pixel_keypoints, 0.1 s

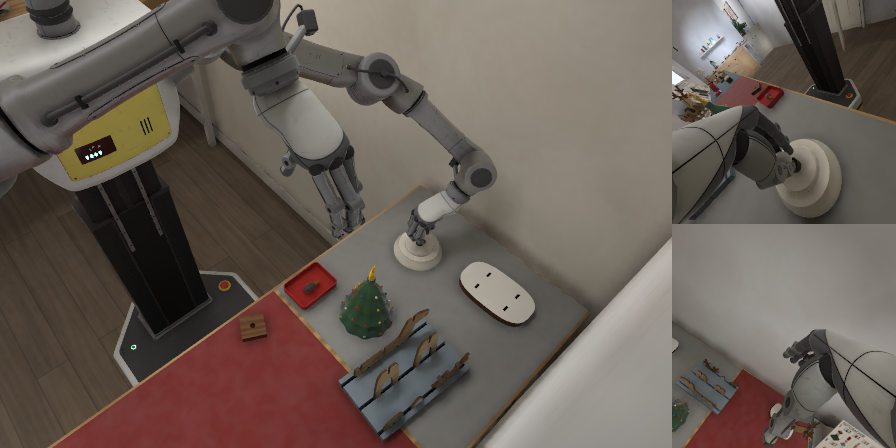R -19 -43 621, -2 62 78, 67 59 -45, 104, tips 9 -10 133, 25 112 135, 7 113 135, -11 113 131. L 234 22 1301, -1 63 77, 93 -28 24, 11, tips 17 -39 133, 25 -64 134, 6 -69 134, -11 -63 132. Base. Camera 1111, 2 -62 -78

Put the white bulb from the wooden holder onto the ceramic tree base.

R485340500455412500518492500 L593470499589514497582513503t502477490i498512496m500508498 B500500500
